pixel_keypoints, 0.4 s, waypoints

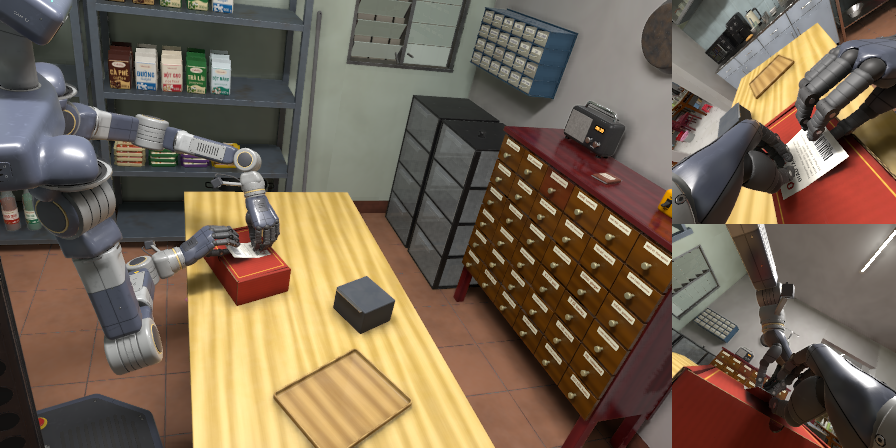R -289 55 1373, 70 18 69, 47 -85 -25, 27, tips 17 25 124, 21 67 125, 4 67 125, -12 65 121, -28 68 109. L -226 59 1425, -15 85 51, -55 -50 67, 5, tips 15 -37 124, 21 -56 125, 4 -57 125, -12 -57 121, -27 -60 109. Base. Camera 1727, 15 -85 -51

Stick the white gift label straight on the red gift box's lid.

R355516498389540500398514498t497494499i500502500m500502500r500505500l500503500 L422477502419529500420534504t497499500i500499501m500500500r500500500l500500500 B500500500
